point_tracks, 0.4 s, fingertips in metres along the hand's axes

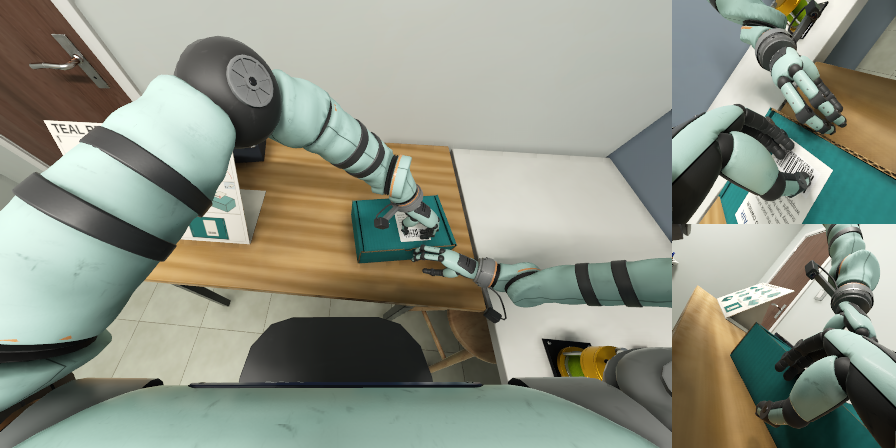R 211 99 553, -60 20 78, -64 -70 -31, 36, tips 13 15 104, 18 63 105, 3 63 105. L 195 22 556, 1 46 89, -97 -20 11, 27, tips 14 -20 104, 18 -60 105, 3 -59 105. Base. Head 0 53. Camera 581, 0 -50 -87
0: (472.6, 259.6, 0.460)
1: (426.3, 270.5, 0.562)
2: (414.5, 255.9, 0.545)
3 thumb: (0.013, 0.015, 0.104)
4 index: (0.018, 0.063, 0.105)
5 middle: (0.003, 0.063, 0.105)
10: (432.0, 206.1, 0.450)
11: (404.1, 229.8, 0.558)
12: (423.4, 233.7, 0.553)
13 thumb: (0.014, -0.020, 0.104)
14 index: (0.018, -0.060, 0.105)
15 middle: (0.003, -0.059, 0.105)
base: (0.000, 0.000, 0.000)
head: (-0.002, 0.932)

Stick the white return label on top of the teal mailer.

0: (487.1, 258.5, 0.426)
1: (438.9, 275.3, 0.533)
2: (418.4, 249.3, 0.505)
3 thumb: (0.013, -0.002, 0.104)
4 index: (0.018, 0.081, 0.105)
5 middle: (0.003, 0.083, 0.104)
10: (428.6, 195.7, 0.418)
11: (391.4, 221.4, 0.531)
12: (432.5, 229.0, 0.517)
13 thumb: (0.013, 0.004, 0.104)
14 index: (0.018, -0.083, 0.105)
15 middle: (0.003, -0.081, 0.105)
